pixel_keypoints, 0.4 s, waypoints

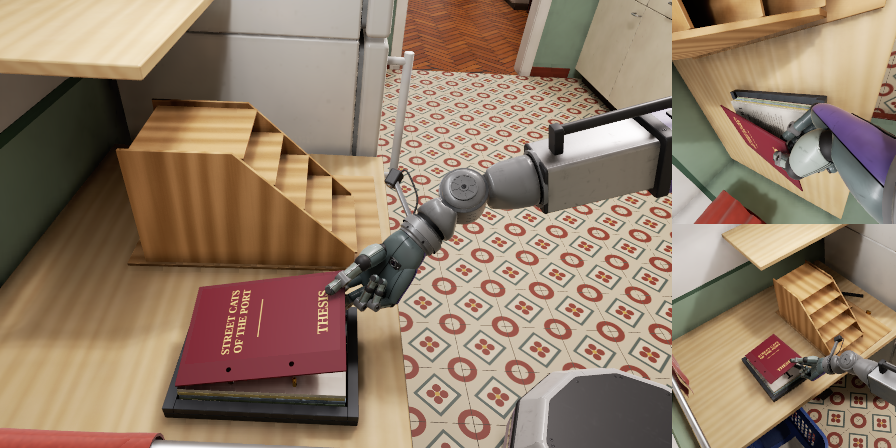R -5 91 650, -75 31 -58, -23 70 67, 0, tips 15 41 121, 23 58 122, 6 53 121, -8 29 64, -17 31 56. Base. Camera 576, 4 -79 -62

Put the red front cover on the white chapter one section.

R556561509498601510495614510t498516492i500497499m500493497r500500499l500500501
